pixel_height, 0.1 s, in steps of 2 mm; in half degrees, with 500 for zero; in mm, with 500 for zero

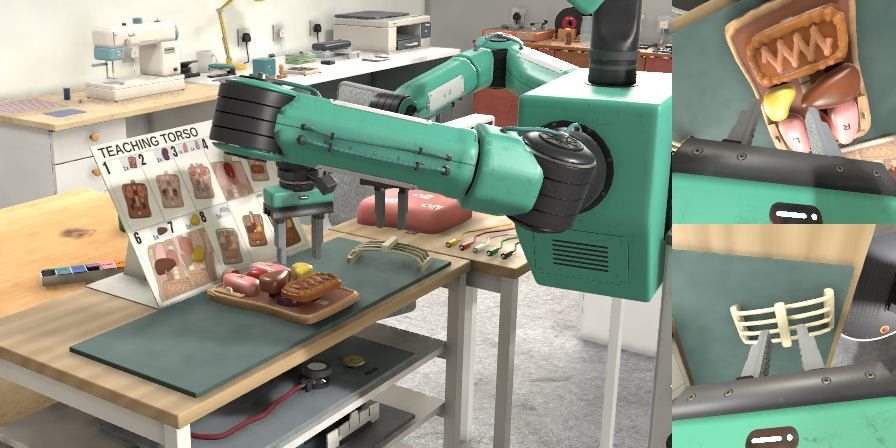R 104 541 1814, 0 100 1, 93 0 -37, 30. L -65 546 1639, 0 100 0, -92 0 -39, 53. Camera 1411, 0 29 96, 100 0 0

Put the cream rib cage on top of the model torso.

R389227429500500500500 L292249443500500500513
